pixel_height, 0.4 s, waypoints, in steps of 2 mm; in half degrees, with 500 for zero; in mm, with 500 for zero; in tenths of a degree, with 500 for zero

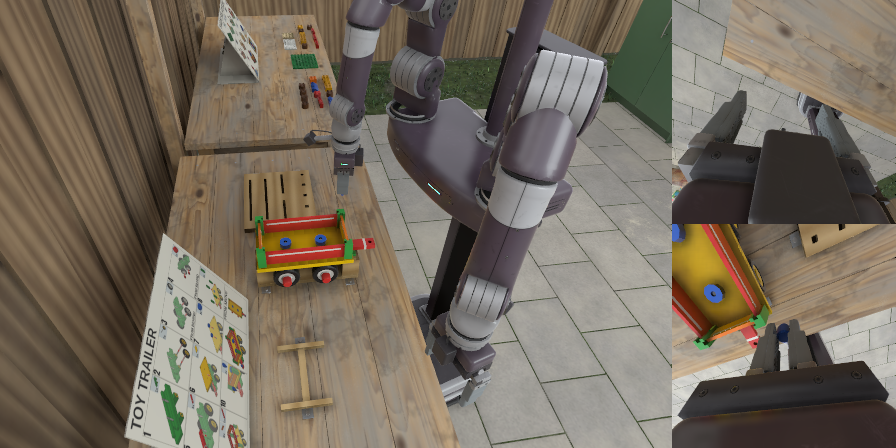R 37 718 897, -1 100 1, 4 -1 100, 16. L 220 712 378, 0 100 0, -41 0 91, 94. Base. Camera 1693, 2 69 72, 100 -3 0

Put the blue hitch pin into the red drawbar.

R367215471499477499484 L449371490500500500501 B500500500
